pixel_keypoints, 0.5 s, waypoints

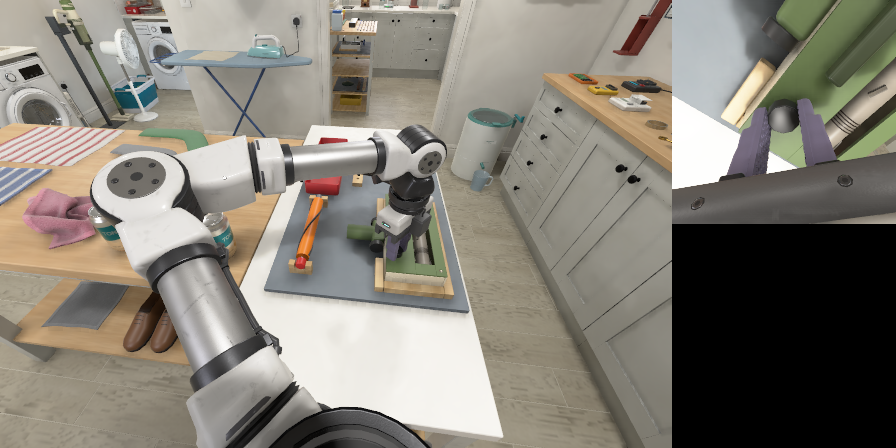R 127 53 583, 0 73 68, 72 -47 51, 25. Base. Camera 514, 0 -73 -68

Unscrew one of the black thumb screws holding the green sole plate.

R569468500561541507558530493 B499500500
